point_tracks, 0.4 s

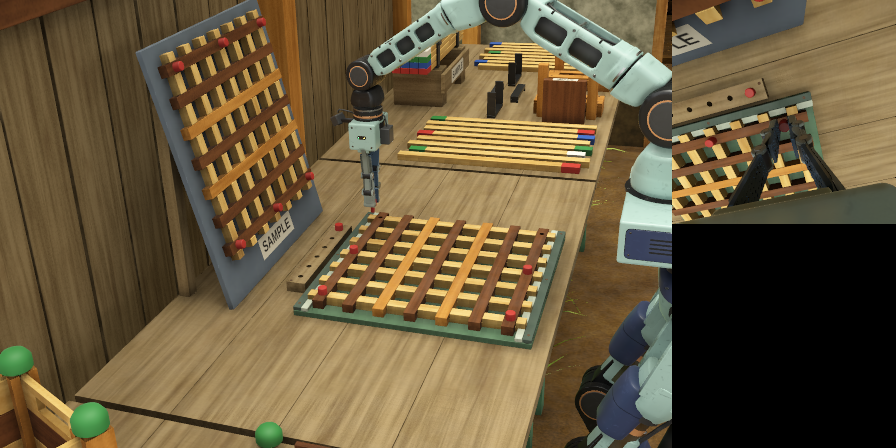R 79 -63 1985, 6 91 42, 35 -41 84, 16. Base. Camera 873, -6 -91 -42
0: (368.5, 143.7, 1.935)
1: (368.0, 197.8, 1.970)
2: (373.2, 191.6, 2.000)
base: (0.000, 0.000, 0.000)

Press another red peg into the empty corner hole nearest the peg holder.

0: (375.8, 146.0, 1.950)
1: (376.0, 199.0, 1.988)
2: (379.9, 194.1, 2.012)
